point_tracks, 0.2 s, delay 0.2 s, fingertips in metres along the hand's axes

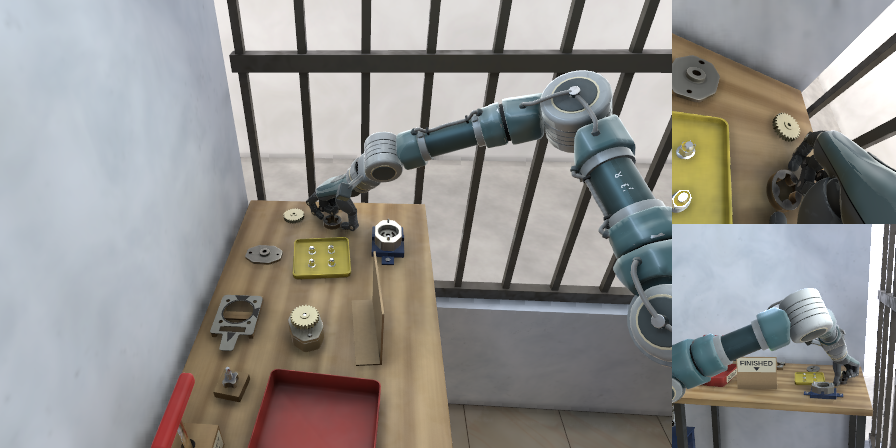R -6 2 1034, 1 78 62, -82 -35 45, 29, tips 15 17 107, 16 78 107, 6 44 74, -10 40 66, -21 39 60. Base. Camera 621, -3 -80 -60
0: (331.2, 177.2, 0.960)
1: (341.4, 227.8, 1.023)
2: (322.8, 219.9, 1.045)
3 thumb: (0.015, 0.017, 0.107)
4 index: (0.016, 0.078, 0.107)
5 middle: (0.006, 0.044, 0.074)
6 ring: (-0.010, 0.040, 0.066)
7 little: (-0.021, 0.039, 0.060)
base: (0.000, 0.000, 0.000)

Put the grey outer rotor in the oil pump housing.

0: (331.2, 176.3, 0.959)
1: (340.2, 226.5, 1.024)
2: (324.2, 219.8, 1.043)
3 thumb: (0.016, 0.022, 0.107)
4 index: (0.016, 0.073, 0.108)
